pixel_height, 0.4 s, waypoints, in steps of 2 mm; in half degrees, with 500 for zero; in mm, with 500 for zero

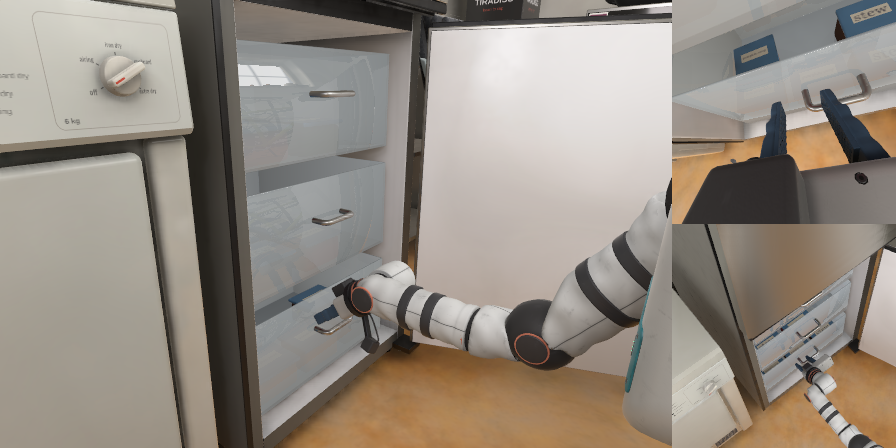R -28 461 793, -61 62 50, 63 0 78, 43. Camera 724, 0 31 95, 100 0 0

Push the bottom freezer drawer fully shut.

R354330131499501500552
